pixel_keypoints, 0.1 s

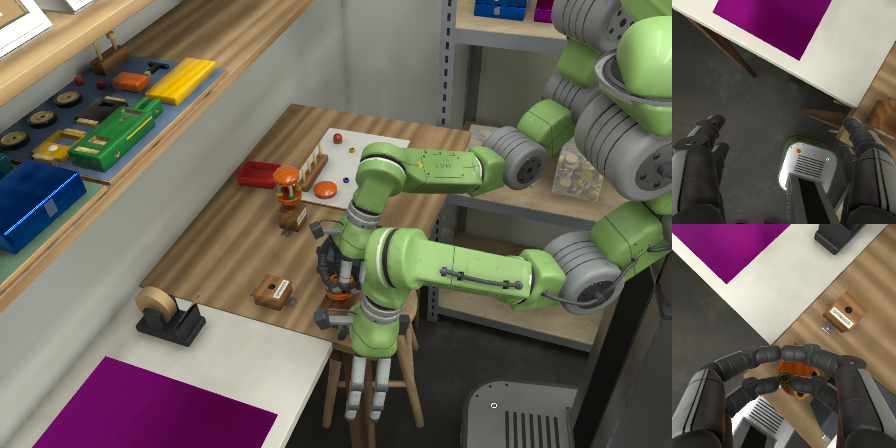R -5 112 1161, -33 80 50, -39 -59 70, 0, tips 18 -9 130, 18 4 130, -18 14 130, -18 -13 130. L 34 233 982, -19 75 64, -8 -66 75, 126, tips 18 74 147, 18 -74 147, -18 -74 147, -18 74 147. Base. Camera 979, -7 -74 -66

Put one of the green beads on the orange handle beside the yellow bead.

R518515502t500501500i500498499m500498500r500502499 L538645500516664500526780500 B500500500
